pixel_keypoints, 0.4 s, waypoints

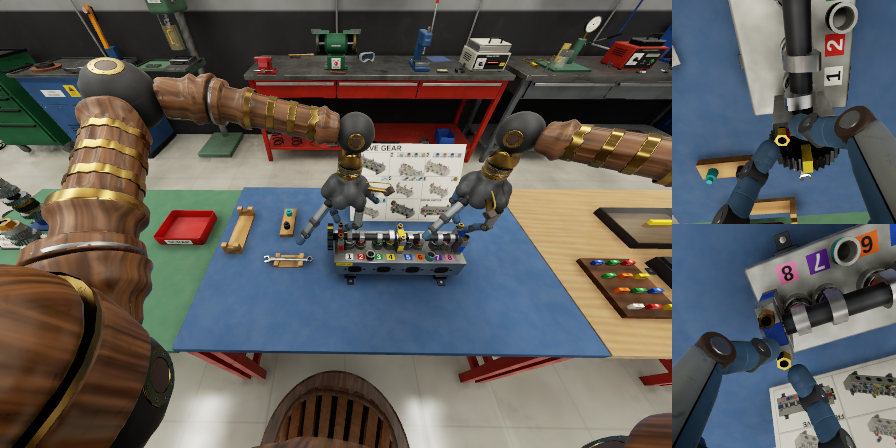R 383 -2 679, 0 67 75, -42 -68 60, 18, tips 0 -19 179, 146 0 158, 0 19 179, -140 0 163. L 17 -4 683, -9 66 74, 62 62 -48, 19, tips 0 20 178, 146 0 157, 1 -19 179, -146 0 158. Base. Head 10 48. Camera 690, 0 -66 -75

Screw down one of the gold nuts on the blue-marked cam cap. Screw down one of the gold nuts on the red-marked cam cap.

R644451502627502507621492498t500506500i499500501m500495500r495500495 L509452501507501504501492498t500496500i501500500m499504500r500500500 B500500500
